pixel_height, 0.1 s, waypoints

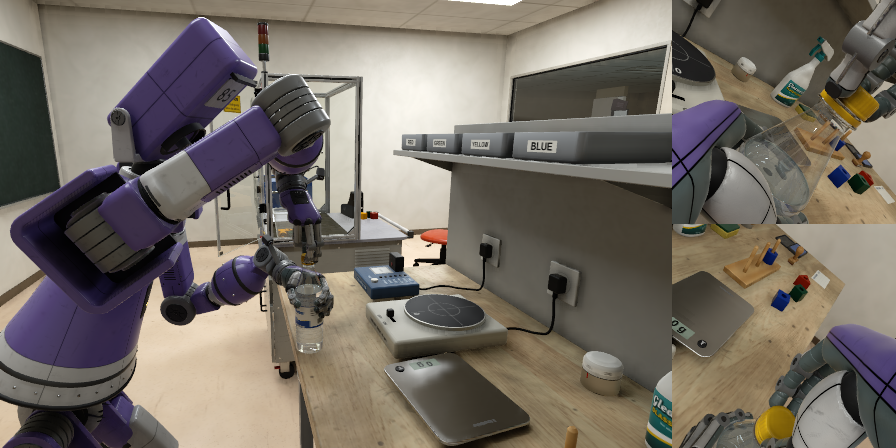R -58 243 803, 0 100 0, 38 0 -93, 24, tips 16 27 124, 24 65 125, 6 66 125, -10 40 65. L -60 343 776, 0 26 -97, -100 1 0, 26, tips 17 -27 122, 21 -69 124, 4 -68 124, -13 -77 121. Camera 459, 0 21 98, 100 0 0

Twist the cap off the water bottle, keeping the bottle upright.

R308253217501500501484t504539482i497479492m499481491r500500497 L307305112500499501486t499469488i499519495m500512495r500505499
